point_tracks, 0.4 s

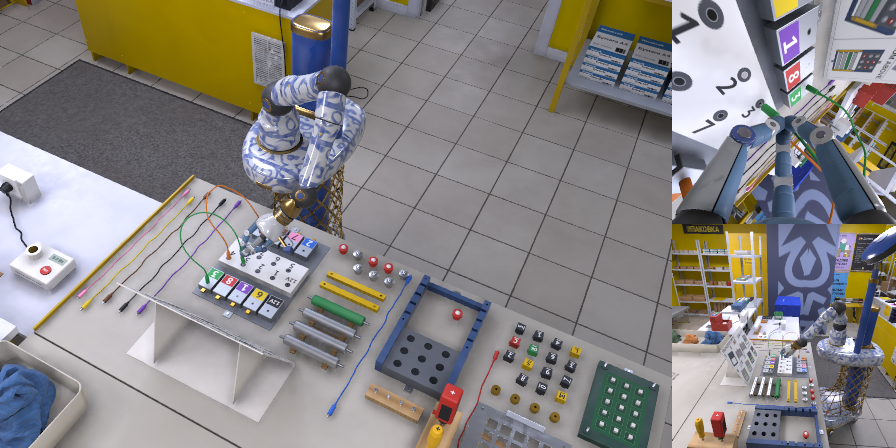R -267 81 1914, -71 64 29, -66 -45 -61, 0, tips 0 -6 148, 5 4 149, -7 3 149. Base. Camera 2382, 4 -69 -72
0: (272.2, 224.1, 1.880)
1: (247.1, 251.7, 1.921)
2: (242.1, 248.8, 1.908)
3: (0.000, -0.006, 0.148)
4: (0.005, 0.004, 0.149)
5: (-0.007, 0.003, 0.149)
base: (0.000, 0.000, 0.000)

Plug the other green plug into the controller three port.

0: (271.9, 224.5, 1.880)
1: (248.2, 252.8, 1.924)
2: (240.5, 248.4, 1.906)
3: (0.000, 0.009, 0.139)
4: (-0.014, -0.008, 0.136)
5: (0.013, -0.007, 0.136)
